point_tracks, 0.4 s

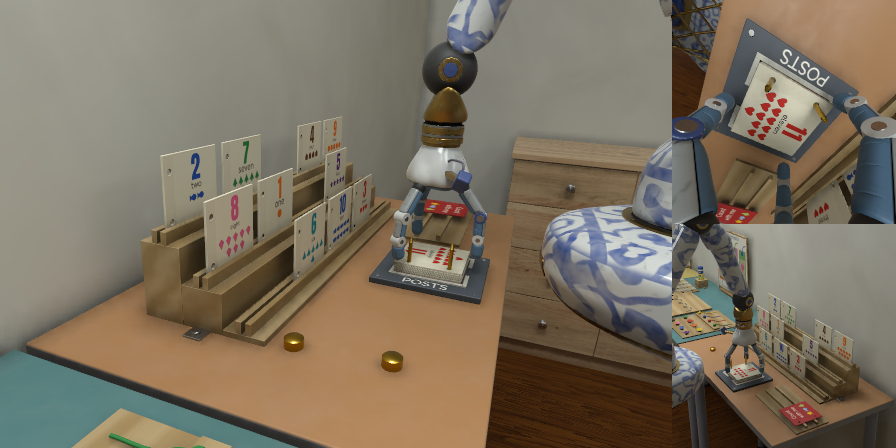R 146 26 736, -4 95 32, -93 -16 35, 121, tips 0 -69 147, 60 34 147, -59 34 147. Base. Camera 301, 5 -95 -31
0: (438.0, 163.1, 0.698)
1: (476.5, 247.9, 0.712)
2: (385.4, 232.5, 0.760)
3: (0.000, -0.069, 0.147)
4: (0.060, 0.034, 0.147)
5: (-0.059, 0.034, 0.147)
base: (0.000, 0.000, 0.000)

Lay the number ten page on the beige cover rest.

0: (403.8, 116.9, 0.698)
1: (432.9, 201.2, 0.716)
2: (363.0, 191.4, 0.755)
3: (0.000, -0.056, 0.147)
4: (0.045, 0.026, 0.147)
5: (-0.044, 0.026, 0.146)
